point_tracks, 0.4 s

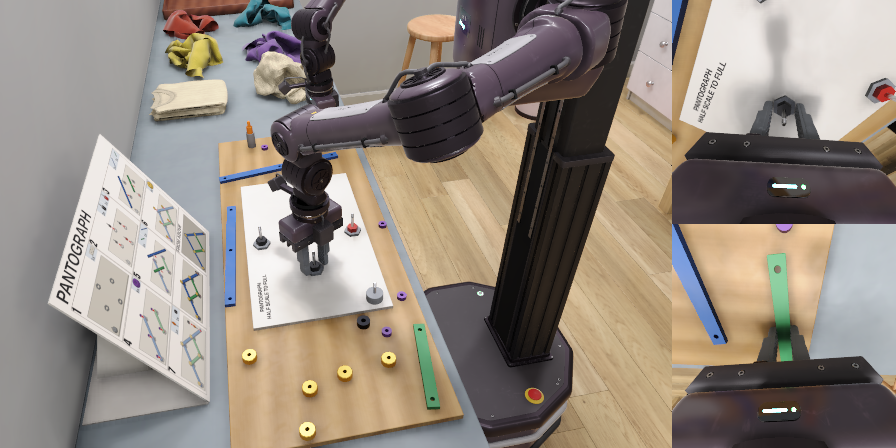R -36 -235 1453, 3 77 63, -32 -59 74, 18. L -41 74 1054, 3 78 63, 76 -43 49, 33. Base. Camera 1541, -3 -77 -63
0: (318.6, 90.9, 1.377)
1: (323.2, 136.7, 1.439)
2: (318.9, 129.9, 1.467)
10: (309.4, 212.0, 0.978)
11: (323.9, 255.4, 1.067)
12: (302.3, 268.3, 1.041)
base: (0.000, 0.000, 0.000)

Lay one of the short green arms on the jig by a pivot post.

0: (317.1, 72.1, 1.332)
1: (321.0, 118.7, 1.400)
2: (318.4, 115.2, 1.415)
10: (308.7, 188.1, 0.931)
11: (324.0, 235.6, 1.020)
12: (301.3, 248.5, 0.994)
